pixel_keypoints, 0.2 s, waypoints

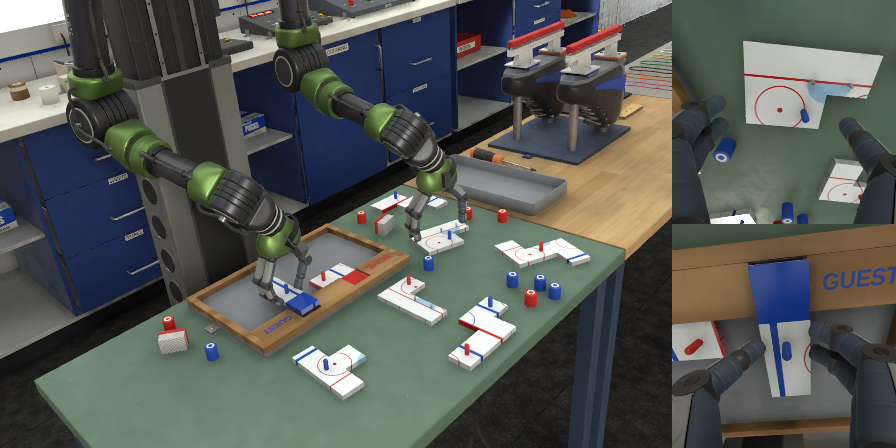R -93 126 1205, 11 88 45, -72 39 -58, 38, tips 0 -26 145, 12 30 147, -12 30 146. L 221 2 1356, 11 89 45, 90 -28 33, 103, tips 0 61 145, 12 -60 147, -12 -60 147. Base. Camera 693, -10 -88 -46

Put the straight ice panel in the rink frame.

R441515501459589497441604504t500521493i500482495m500482495 L599424500626488501575513499t500500500i500500500m500500500 B499500500
